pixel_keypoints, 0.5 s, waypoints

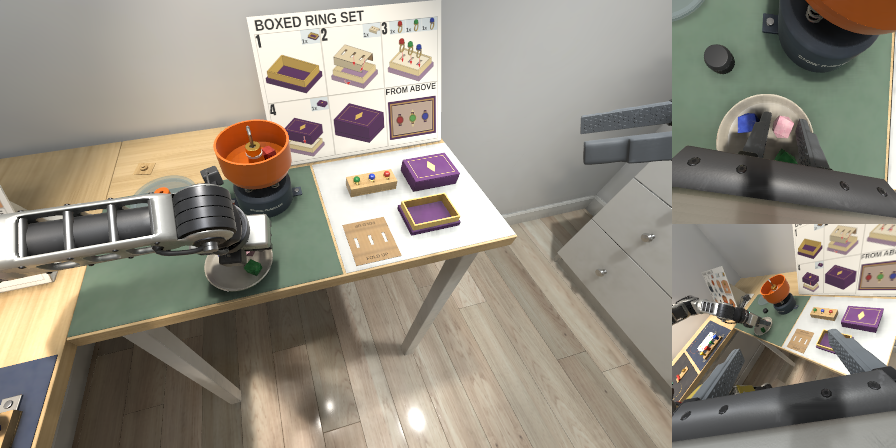R 269 -91 318, -80 -1 60, 54 -44 71, 110. L -160 40 559, -4 24 97, 99 -8 6, 33. Base. Camera 483, 0 -62 -78

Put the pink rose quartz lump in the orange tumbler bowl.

L392511502417531500406532503 B500500500
